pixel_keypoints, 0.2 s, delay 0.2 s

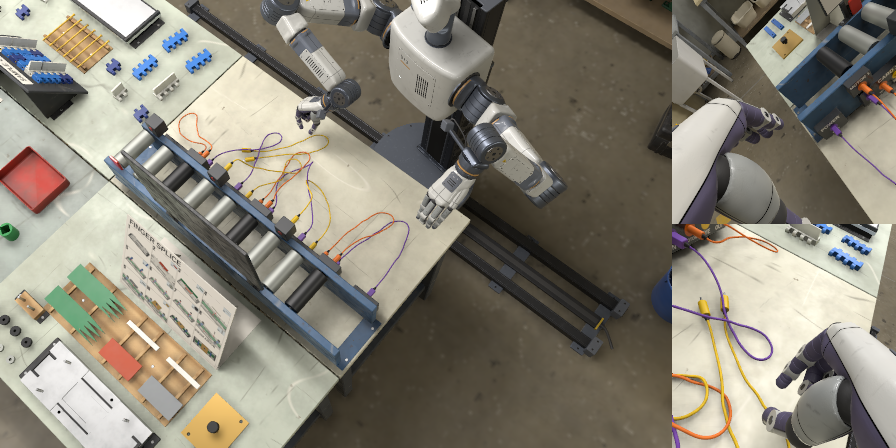R -96 -308 2060, -15 61 78, -84 -49 23, 10, tips 15 29 125, 15 65 126, 7 44 74, -10 40 66, -21 39 60. L 255 -53 1594, 3 38 93, 76 -62 22, 96, tips 15 12 123, 21 -106 124, 4 -106 125, -13 -107 122, -28 -104 102. Base. Camera 1880, -3 -38 -93

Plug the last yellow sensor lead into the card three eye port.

R490330516490370519485366518t500500500i499500500m500499500r500500500l500500500 L606435500 B500500500
